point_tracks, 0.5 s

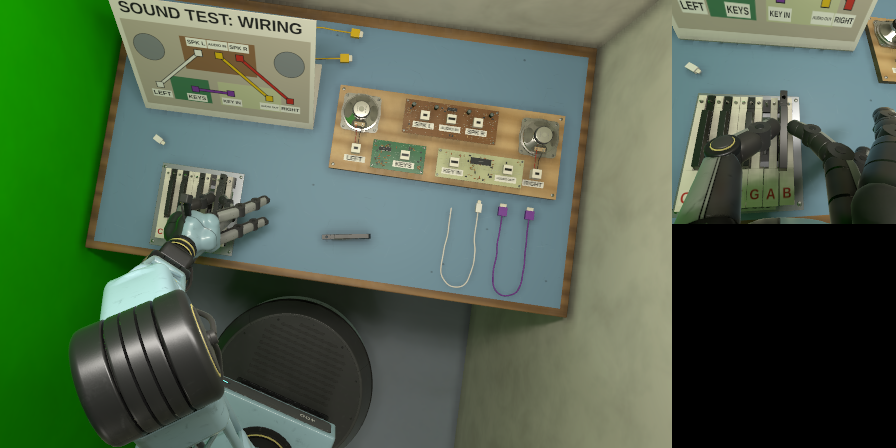R -278 -53 1135, 17 -55 81, 98 18 -8, 8, tips 0 -17 176, 30 116 163, 0 14 178, -30 114 166. Base. Camera 1205, -1 -7 -100
0: (193.6, 229.6, 1.037)
1: (208.9, 199.1, 1.136)
2: (220.5, 201.3, 1.133)
3: (0.000, -0.017, 0.176)
4: (0.030, 0.116, 0.163)
5: (0.000, 0.014, 0.178)
6: (-0.030, 0.114, 0.166)
base: (0.000, 0.000, 0.000)

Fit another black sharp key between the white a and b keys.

0: (195.7, 231.4, 1.041)
1: (210.7, 200.7, 1.139)
2: (219.0, 202.2, 1.138)
3: (0.000, -0.016, 0.176)
4: (0.030, 0.116, 0.164)
5: (0.000, 0.012, 0.177)
6: (-0.030, 0.119, 0.161)
